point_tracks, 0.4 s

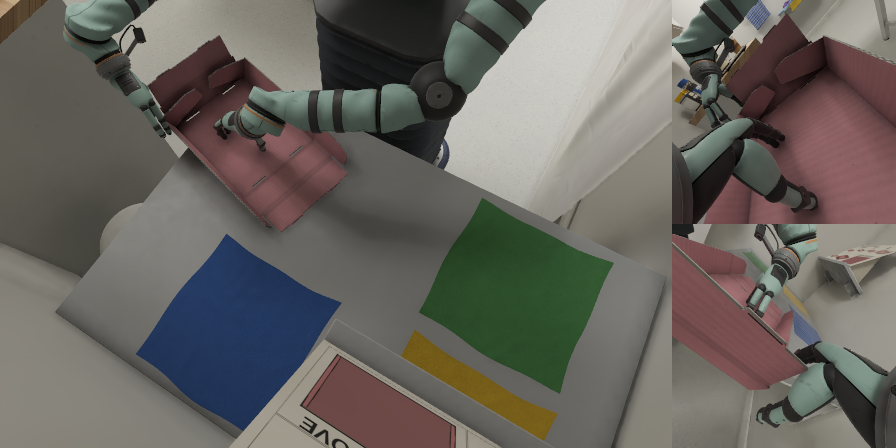R -378 -221 909, 12 48 87, 56 69 -46, 58, tips 13 6 106, 17 76 106, 4 78 105. L -198 -181 919, 1 36 93, 89 42 -17, 77, tips 14 4 104, 18 -86 105, 2 -85 105. Base. Camera 1598, -3 -36 -93
0: (127.2, 75.9, 0.805)
1: (151.4, 109.3, 0.927)
2: (164.8, 130.5, 0.891)
3: (0.013, 0.006, 0.106)
4: (0.017, 0.076, 0.106)
5: (0.004, 0.078, 0.105)
10: (230.0, 104.7, 0.807)
11: (262.8, 147.7, 0.910)
12: (224.5, 130.7, 0.927)
13: (0.014, 0.004, 0.104)
14: (0.018, -0.086, 0.105)
15: (0.002, -0.085, 0.105)
base: (0.000, 0.000, 0.000)

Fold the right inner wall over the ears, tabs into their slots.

0: (125.1, 76.0, 0.802)
1: (146.3, 108.0, 0.927)
2: (168.1, 129.1, 0.890)
3: (0.013, -0.002, 0.105)
4: (0.018, 0.081, 0.105)
5: (0.004, 0.081, 0.105)
10: (231.1, 108.0, 0.814)
11: (263.9, 150.1, 0.917)
12: (227.2, 134.1, 0.934)
13: (0.012, 0.003, 0.103)
15: (0.003, -0.080, 0.106)
